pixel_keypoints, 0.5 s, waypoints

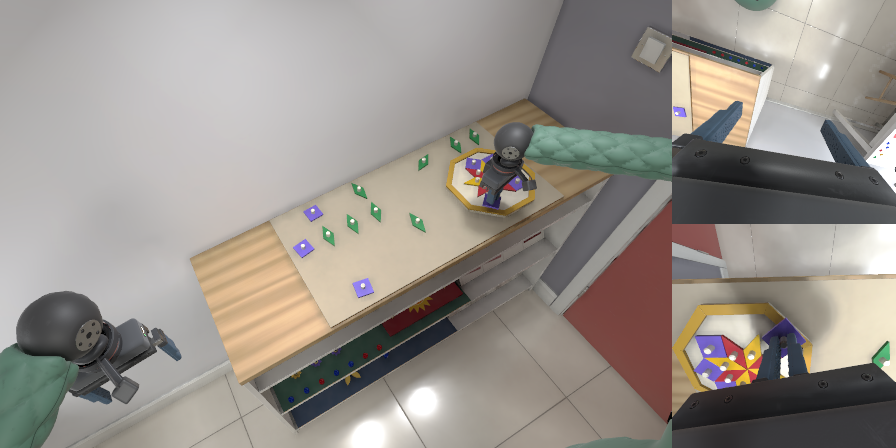R 435 -74 1134, 8 58 81, -76 57 -33, 11. L -321 247 674, 8 57 81, -83 49 -26, 110. Base. Camera 990, -8 -57 -82

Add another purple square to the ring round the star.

R686399527675440523672446526 L265687500267757500342688500 B500500500
